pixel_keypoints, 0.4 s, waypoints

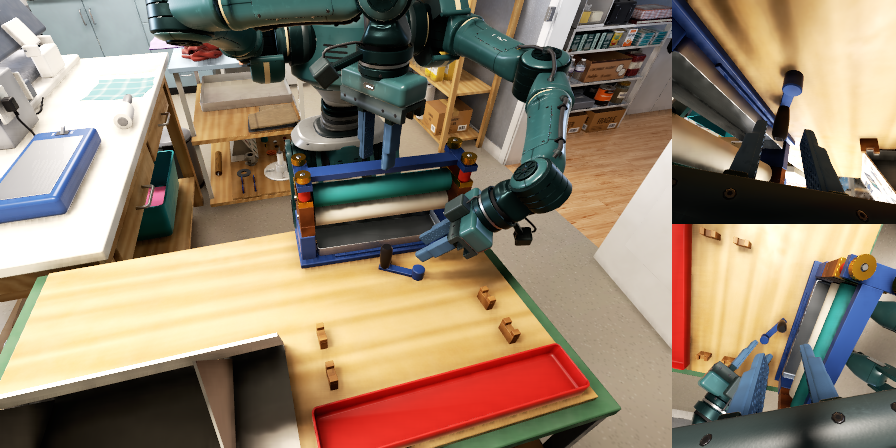R 61 -103 532, 1 75 66, -66 -49 57, 34. L 161 39 643, -60 44 67, -32 63 -71, 36. Base. Camera 548, -1 -75 -66

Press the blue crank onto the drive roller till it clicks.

R546271500 L638528569 B500500500
